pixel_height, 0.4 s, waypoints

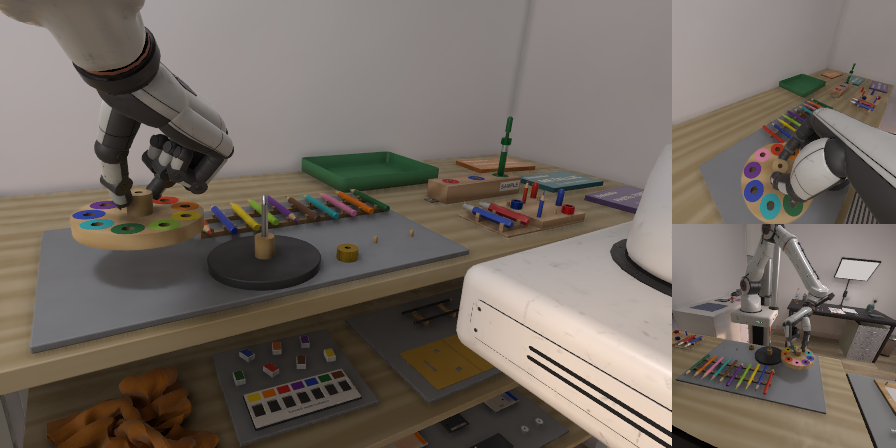R -227 159 520, -42 86 27, 56 1 83, 10, tips 21 45 177, 22 88 178, 10 64 89, -14 61 79, -31 59 72. Base. Camera 273, 2 35 94, 100 -4 0

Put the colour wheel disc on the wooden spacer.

R257136178500501499490t502520494i504479494m500500500r500500500l501500501 B500500500
